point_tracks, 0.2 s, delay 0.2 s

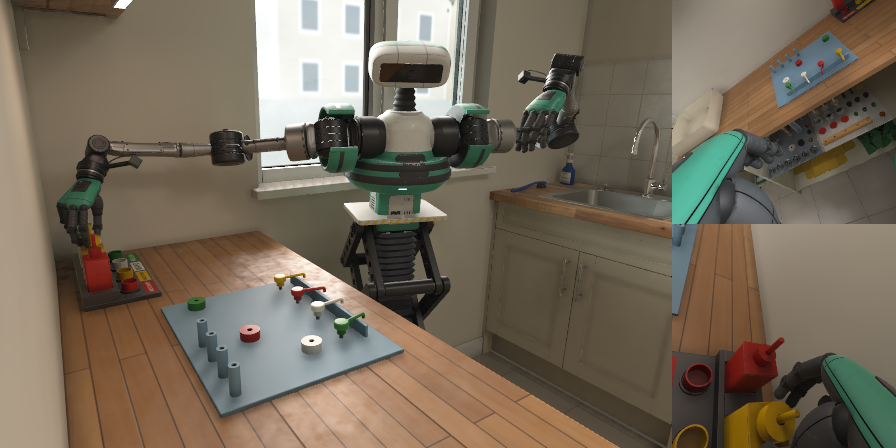R -578 31 1065, -2 97 26, -2 26 -97, 43, tips 15 18 124, 24 76 125, 7 76 125, -10 40 66, -21 39 59. L 491 -197 1131, -1 97 26, 75 -17 64, 96, tips 15 12 123, 21 -106 124, 4 -106 125, -13 -107 122, -28 -104 102. Base. Camera 438, 0 -97 -26
0: (82.7, 186.0, 1.034)
1: (96.2, 232.7, 1.095)
2: (81.7, 240.3, 1.035)
3: (0.015, 0.018, 0.124)
4: (0.024, 0.076, 0.125)
5: (0.007, 0.076, 0.125)
6: (-0.010, 0.040, 0.066)
7: (-0.021, 0.039, 0.059)
10: (537.4, 94.3, 1.100)
11: (542.2, 143.0, 1.168)
12: (520.1, 145.6, 1.094)
13: (0.015, 0.012, 0.123)
14: (0.021, -0.106, 0.124)
15: (0.004, -0.106, 0.125)
16: (-0.013, -0.107, 0.122)
17: (-0.028, -0.104, 0.102)
base: (0.000, 0.000, 0.000)

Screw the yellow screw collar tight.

0: (82.7, 186.2, 1.035)
1: (95.8, 233.1, 1.095)
2: (82.4, 240.2, 1.038)
3: (0.015, 0.021, 0.124)
4: (0.024, 0.072, 0.125)
5: (0.007, 0.073, 0.125)
10: (537.3, 94.3, 1.100)
11: (542.2, 142.9, 1.168)
12: (520.0, 145.5, 1.094)
